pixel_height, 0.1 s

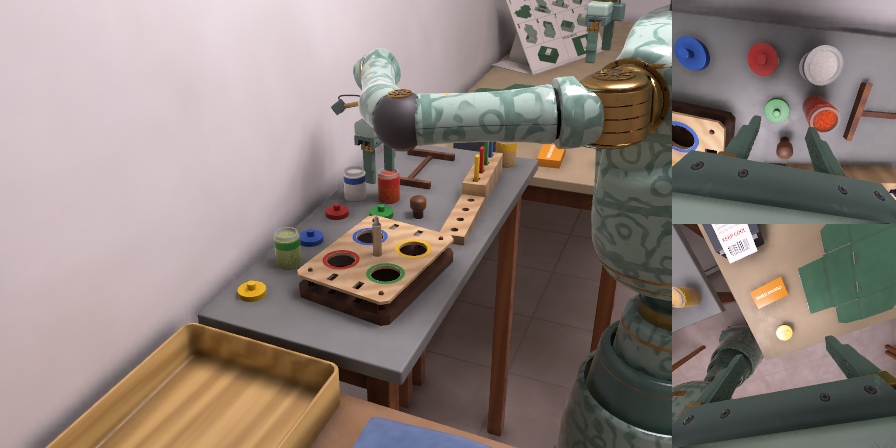R 601 481 1704, 0 100 0, 57 -1 82, 110. L 58 610 1358, 0 100 -1, 57 1 82, 62. Base. Camera 705, -3 47 88, 100 5 0

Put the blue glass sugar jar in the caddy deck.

R598050224500500500500 L362163096501500501500 B500500500
